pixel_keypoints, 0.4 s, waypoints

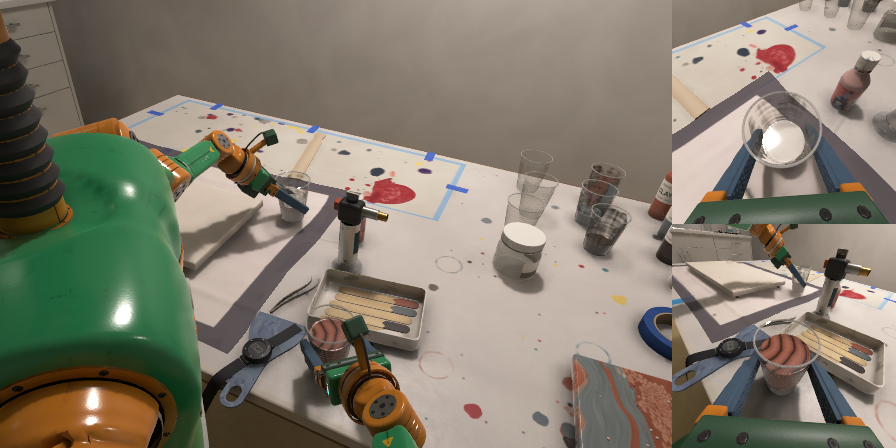R -10 177 700, -31 -14 94, 95 -15 29, 62. L -89 -51 1027, 60 39 69, 50 49 -71, 61. Camera 1355, 5 -82 -57

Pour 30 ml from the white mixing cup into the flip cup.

R520728500468683501517666499 L416408458464465456451441456
